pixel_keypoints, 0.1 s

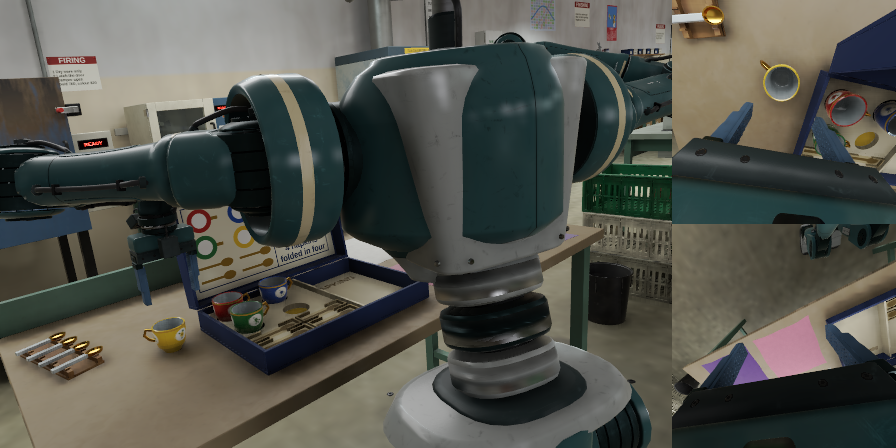R 359 -138 1003, 10 97 24, -90 19 -40, 110. L -317 129 942, 10 97 24, 78 -22 58, 84. Base. Camera 449, -10 -97 -24

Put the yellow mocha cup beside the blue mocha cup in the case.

R672309500 L322509507355585513307611500 B500500500
